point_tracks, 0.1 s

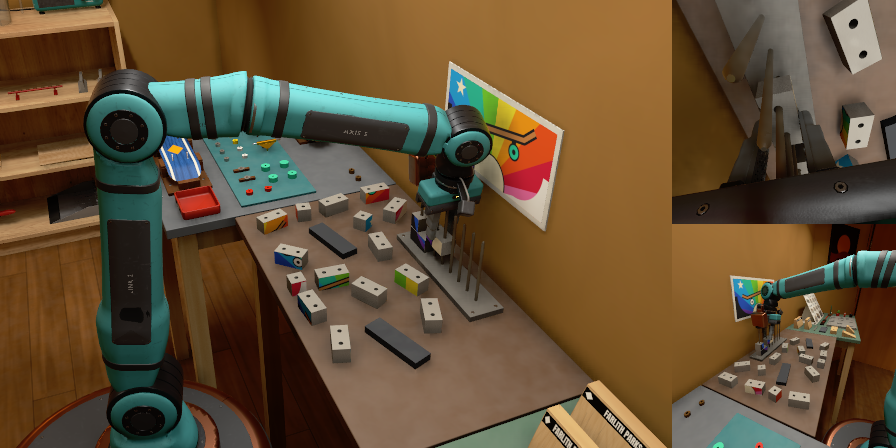R 201 12 1336, -7 72 69, -93 21 -31, 29. Camera 801, 0 -85 -53
0: (451.0, 181.6, 1.253)
1: (450.4, 226.5, 1.344)
2: (427.9, 231.9, 1.328)

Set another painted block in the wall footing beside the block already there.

0: (450.4, 182.7, 1.254)
1: (443.3, 229.1, 1.340)
2: (434.1, 231.3, 1.334)
